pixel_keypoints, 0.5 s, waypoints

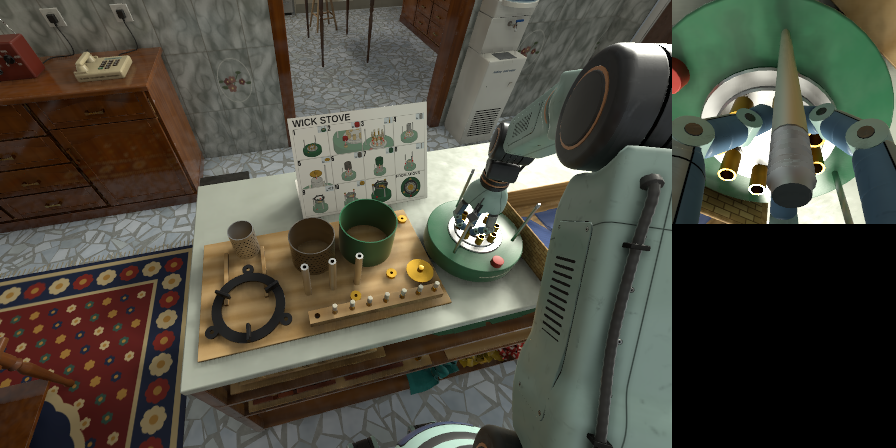R 347 6 773, 0 64 77, -38 -71 60, 12, tips 0 -15 146, 11 7 146, -12 7 146. Base. Head -12 50. Camera 1534, 0 -64 -77

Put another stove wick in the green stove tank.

R651449494638510490627490499t500495500i507503500m495503501
